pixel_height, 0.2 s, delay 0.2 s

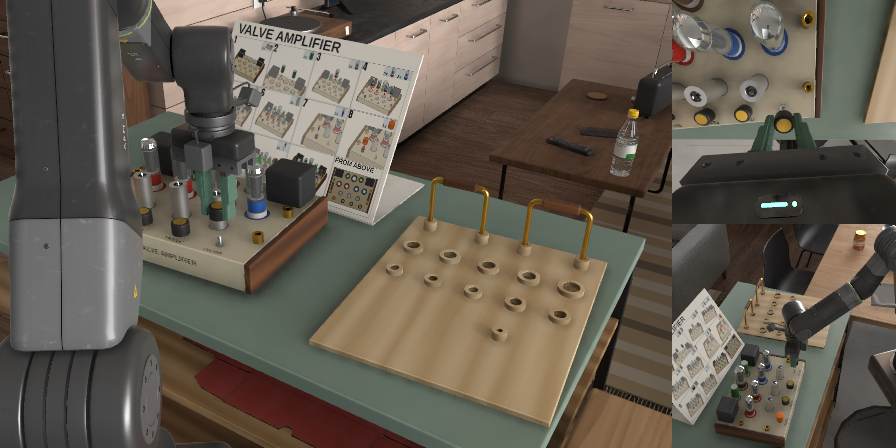R -168 491 908, 0 100 -1, 89 0 -46, 27. Base. Camera 610, 0 49 87, 100 -1 0

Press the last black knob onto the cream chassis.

R217219099501499500473 B500500500
